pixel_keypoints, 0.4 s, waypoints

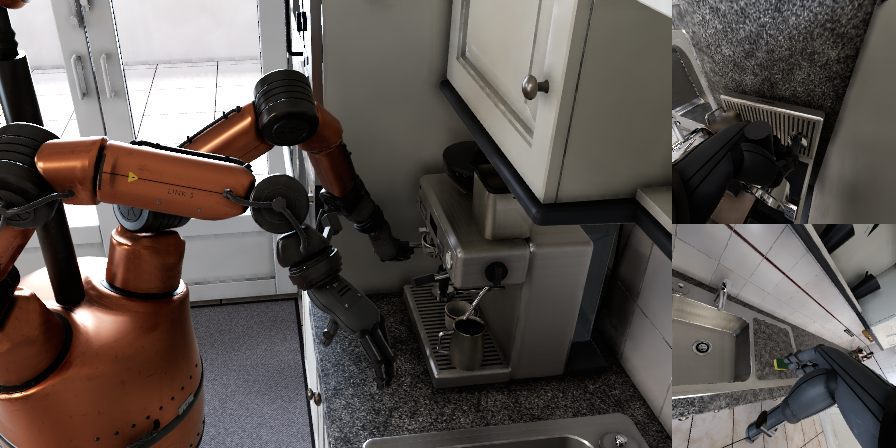R 27 163 857, 1 85 53, 79 32 -52, 81, tips 13 -10 103, 18 89 104, 3 90 105, -11 90 102. L 141 49 1495, 63 5 78, -19 -96 21, 0, tips 13 -39 101, 18 -41 105, 6 -39 103, -10 -47 101. Camera 1000, -1 -85 -53

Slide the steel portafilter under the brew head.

R522578500 L504538488538533489540546489t505474483i497521488m498508496r500505498
